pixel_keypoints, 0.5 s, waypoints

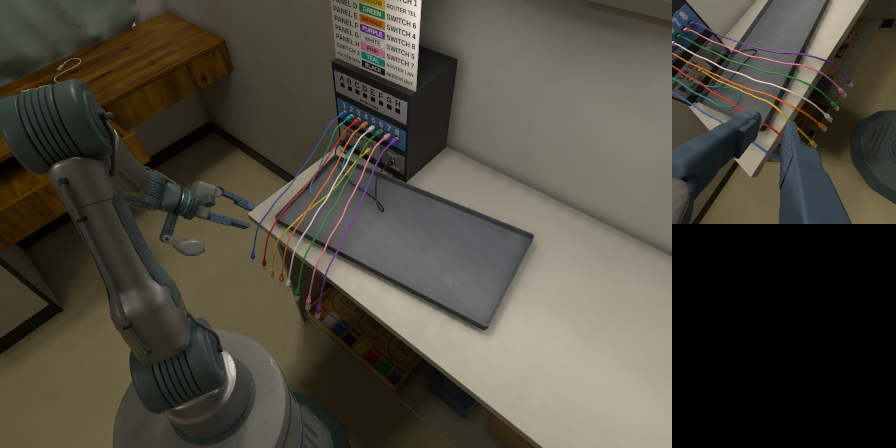R -232 -5 1091, 76 28 59, -29 95 -8, 30. Base. Camera 1681, -9 -63 -77

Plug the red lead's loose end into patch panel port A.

R361520533404508542407534530 B500500500
